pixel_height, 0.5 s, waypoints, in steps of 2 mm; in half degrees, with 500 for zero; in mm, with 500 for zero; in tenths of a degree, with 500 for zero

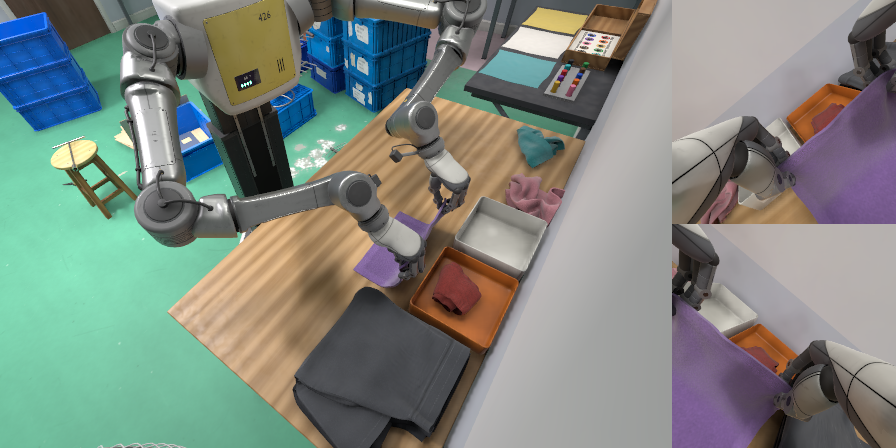R 109 673 415, 5 100 -3, 87 -6 -50, 0, tips 18 47 133, 26 61 135, 6 59 135, -12 55 131. L 229 671 583, 4 100 -3, -74 5 67, 0, tips 17 -42 134, 25 -58 134, 7 -56 138, -11 -51 132. Base. Camera 1601, -5 78 63, 100 7 0

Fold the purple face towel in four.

R404266461497500495500t501513495i497491497m500495498r500500500 L443208462496500496500t502484494i499507497m499510495r500500500 B500500500
